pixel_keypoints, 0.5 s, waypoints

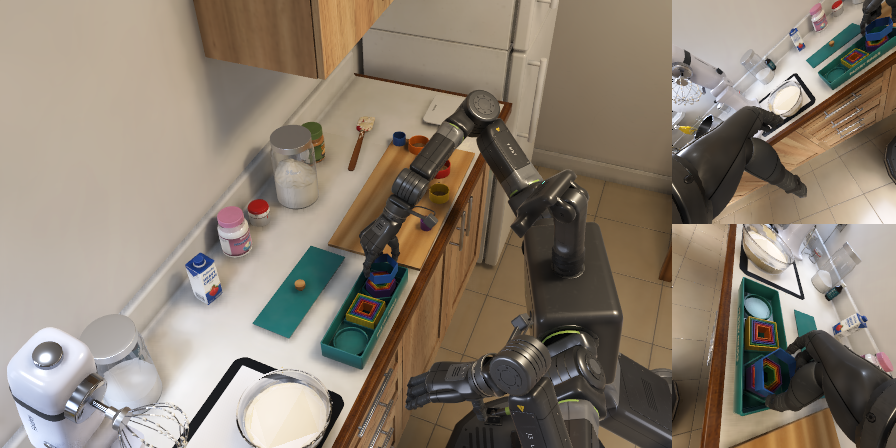R 112 104 1686, 7 72 69, -83 43 -36, 47, tips 15 4 125, 15 88 126, 6 45 63, -10 43 56, -22 42 51. L 197 313 1177, 6 72 69, 90 26 -35, 96, tips 15 12 123, 21 -106 124, 4 -106 125, -13 -107 122, -28 -104 102. Base. Camera 1331, -6 -72 -69

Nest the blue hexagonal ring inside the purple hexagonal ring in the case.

R542517503551560501535574504t500513500i501489500m500500500r500500500l501499501 L615705500643782500580747500 B500500500
